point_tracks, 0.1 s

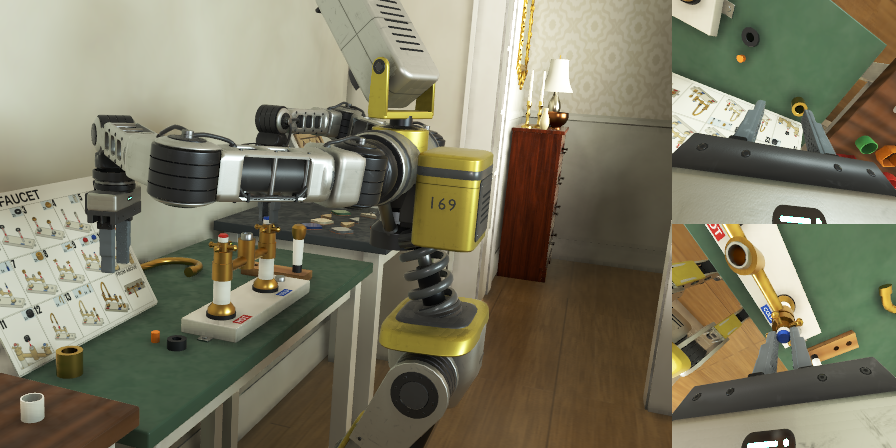R -147 -17 1551, -6 98 20, -82 -16 55, 18. L -365 61 1180, -6 98 20, -9 20 -98, 51. Base. Camera 502, 6 -98 -20
0: (270.0, 160.3, 1.527)
1: (274.3, 216.6, 1.540)
2: (260.9, 213.9, 1.561)
10: (114.3, 188.0, 1.156)
11: (106.0, 265.2, 1.146)
12: (122.9, 254.5, 1.215)
base: (0.000, 0.000, 0.000)

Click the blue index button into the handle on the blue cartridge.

0: (270.0, 159.3, 1.527)
1: (271.2, 215.1, 1.545)
2: (263.9, 213.6, 1.556)
10: (114.5, 188.0, 1.156)
11: (106.1, 265.1, 1.145)
12: (123.1, 254.4, 1.215)
